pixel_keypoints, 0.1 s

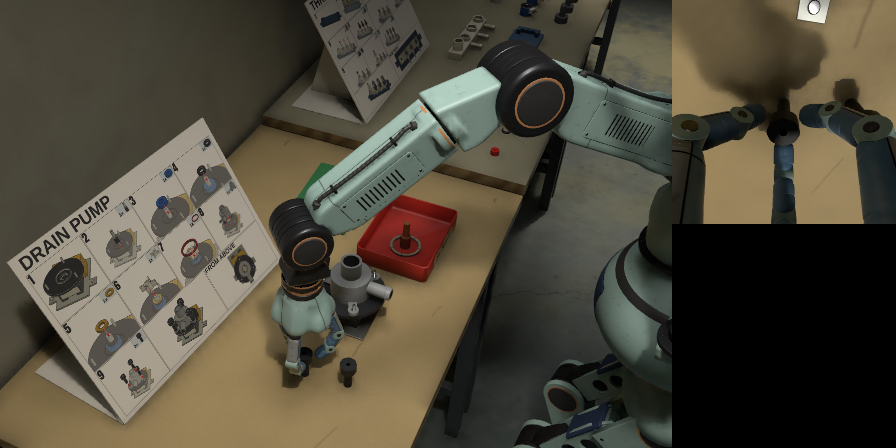R -49 203 1183, -1 75 66, 68 48 -55, 31, tips 0 -25 146, 20 11 145, -19 11 145. Base. Camera 976, 1 -76 -65

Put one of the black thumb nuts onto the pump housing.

R466613500459679499478704501t500504501i498499501m502499501 B500500500
